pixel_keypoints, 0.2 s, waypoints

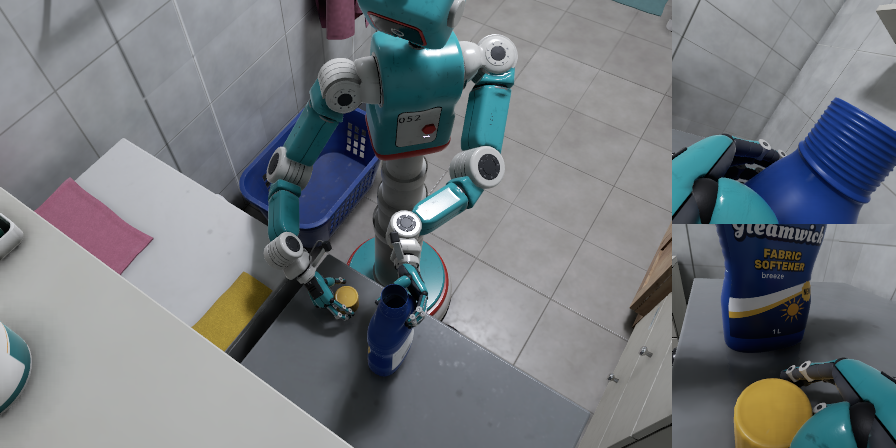R 21 150 1148, 74 25 63, 16 84 -52, 63, tips 10 -6 81, 15 68 83, 4 69 82, -7 27 43, -14 26 39. L 104 149 941, -58 73 -37, -81 -47 34, 48, tips 12 6 81, 14 -51 83, 6 -52 84, -8 -55 81, -18 -57 72. Camera 1085, -6 -52 -85

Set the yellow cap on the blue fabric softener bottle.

R464592500507584498513632503t500508501i500494500m500494500r500501500l500500500 L597551500548619497574644503t497468498i499517496m497523491r500510499l501502500
